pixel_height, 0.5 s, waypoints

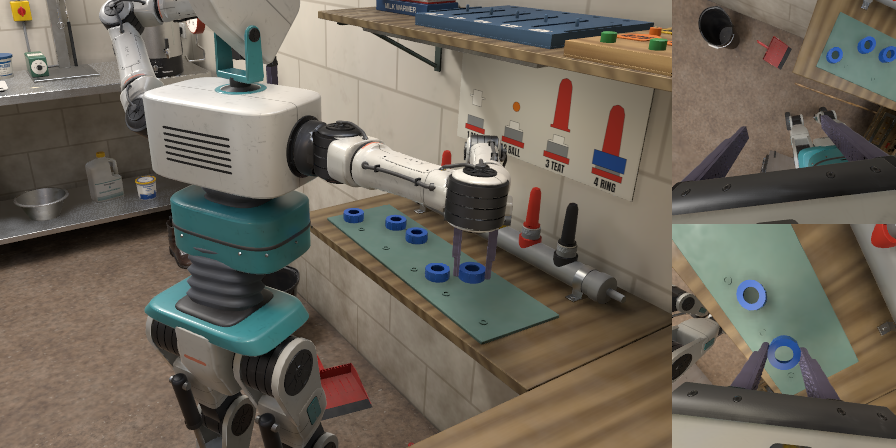R 275 639 1153, 0 100 1, 98 0 -22, 52. L -218 393 1567, 0 100 0, 85 0 -53, 128. Base. Camera 718, 0 42 91, 100 1 0

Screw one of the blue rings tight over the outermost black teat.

R494217193499442499495 L250105325500500500500 B500500500
